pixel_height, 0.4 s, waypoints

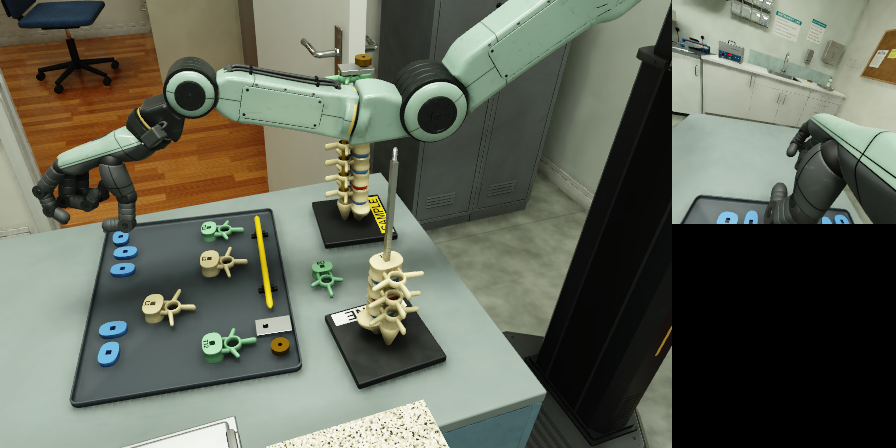R -364 482 625, -20 93 -32, -98 -17 11, 29, tips 22 23 128, 22 90 130, 8 52 89, -13 49 80. Base. Camera 686, 0 60 80, 100 0 0

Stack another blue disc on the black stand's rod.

R102274111500500500501t500500501m500500500r500500500 B500500500
